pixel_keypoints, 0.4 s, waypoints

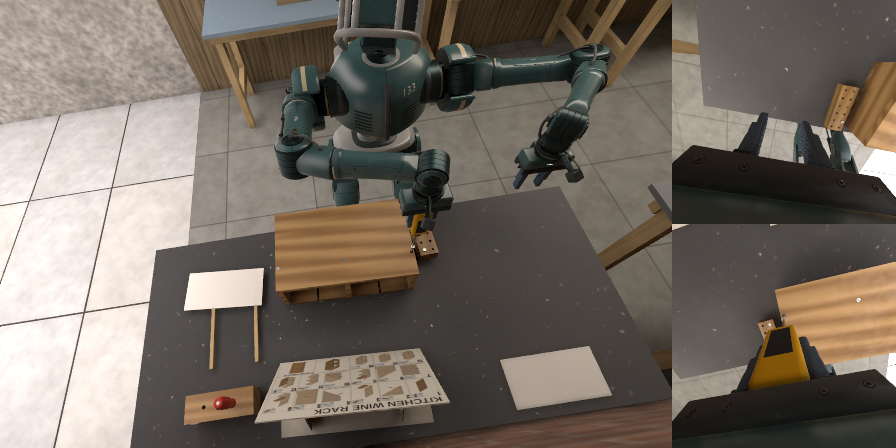R 210 -8 867, 8 49 87, -99 14 1, 42. L 507 -110 915, 8 48 87, -99 14 1, 44. Base. Camera 1105, -8 -48 -87

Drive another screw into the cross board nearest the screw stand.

R588458512592494510572499510 L710392500 B500500500
